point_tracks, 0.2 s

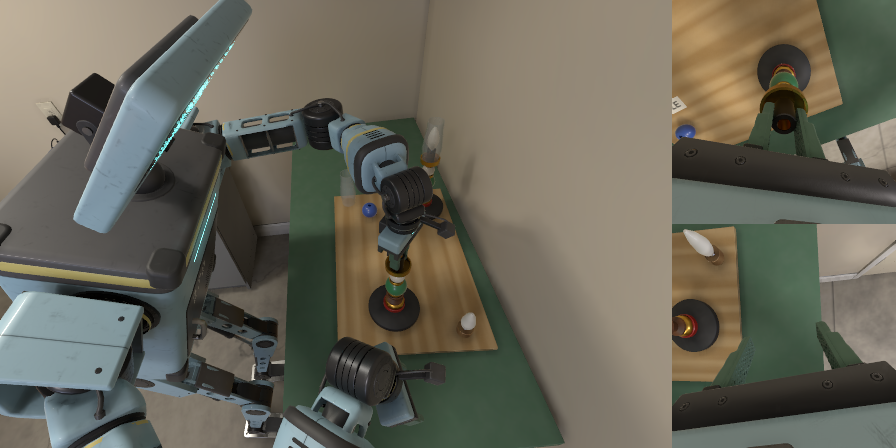R 130 306 582, 47 52 71, 20 72 -66, 76. L 142 79 721, 8 67 74, -59 63 -50, 25. Base. Camera 1598, -8 -67 -74
0: (382.3, 379.4, 0.496)
1: (397.7, 364.1, 0.613)
2: (416.3, 420.7, 0.550)
10: (401.4, 222.3, 0.633)
11: (392.7, 265.0, 0.710)
12: (402.6, 251.3, 0.733)
base: (0.000, 0.000, 0.000)

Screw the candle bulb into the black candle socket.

0: (382.3, 379.6, 0.496)
1: (397.7, 364.3, 0.613)
2: (416.3, 420.9, 0.550)
10: (401.4, 222.3, 0.633)
11: (391.2, 261.8, 0.716)
12: (404.2, 254.3, 0.727)
